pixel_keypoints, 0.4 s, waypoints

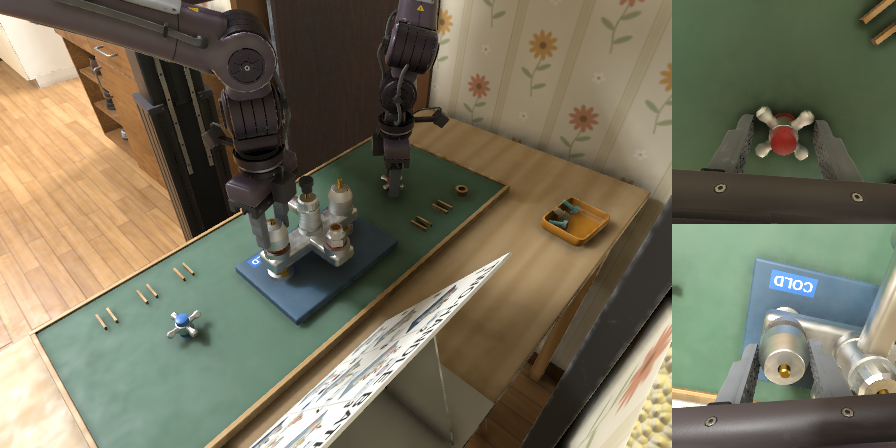R -100 10 686, 3 75 66, 47 -60 65, 42. L 121 -89 924, 4 75 66, 0 66 -75, 52. Base. Camera 580, -4 -75 -66

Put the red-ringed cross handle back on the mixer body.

R426424513428531517446502507 L558363500555441521554433479 B500500500
